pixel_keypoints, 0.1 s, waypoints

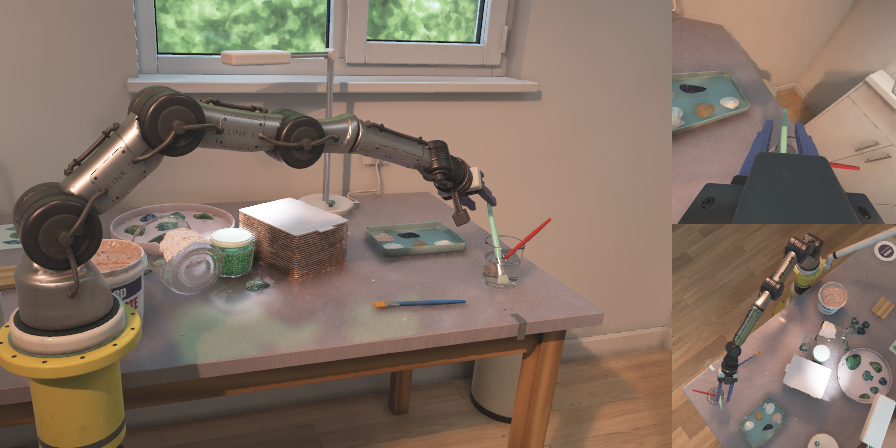R 298 -43 1246, 53 28 80, 85 -18 -50, 32. Camera 541, 4 -94 -34

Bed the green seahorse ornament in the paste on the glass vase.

R622438500
